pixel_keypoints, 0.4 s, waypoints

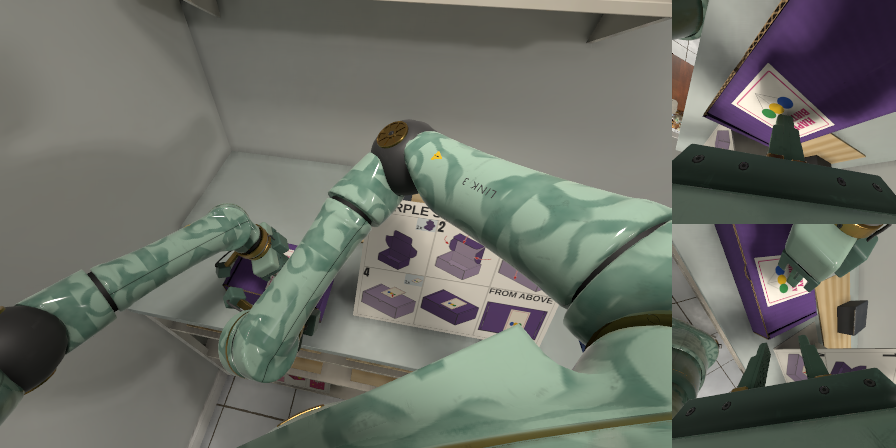R -58 150 549, 16 3 99, 19 -98 0, 40. L -108 100 673, 41 46 79, -30 -75 59, 0. Base. Head -21 51. Camera 683, 0 -62 -78

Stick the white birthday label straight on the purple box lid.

R448643502 L419536477451563480452573479 B500500501 E501500
